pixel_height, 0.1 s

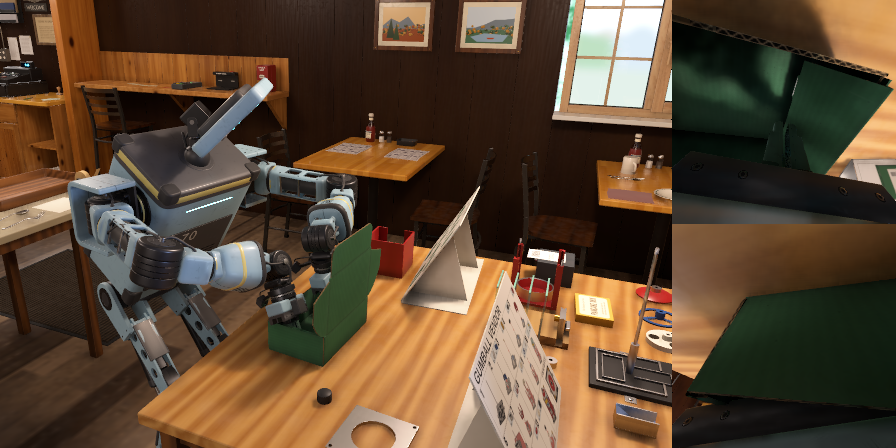R -81 739 1153, 32 86 -39, 45 22 87, 5. L 12 709 1294, 24 97 2, 46 -13 88, 6. Base. Camera 759, 0 34 94, 100 -1 0

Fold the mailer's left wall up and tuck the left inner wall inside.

R298354000500501496503 L340308043495502489502 B500500500
